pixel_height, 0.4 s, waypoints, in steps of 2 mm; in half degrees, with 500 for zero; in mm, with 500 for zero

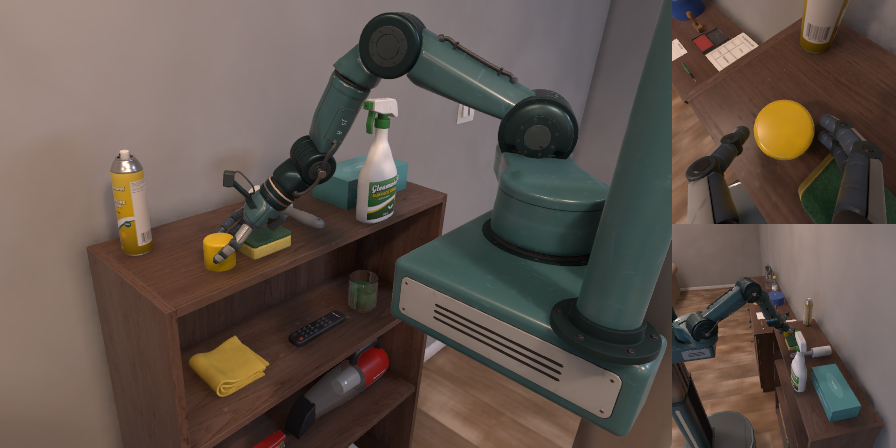R -188 409 796, -70 71 -7, -10 0 99, 71, tips 0 -43 122, 10 43 123, -10 43 123. Camera 1497, 2 41 91, 100 -4 0

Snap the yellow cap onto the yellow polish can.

R221244544500500500484t500505500i500489500m500489500
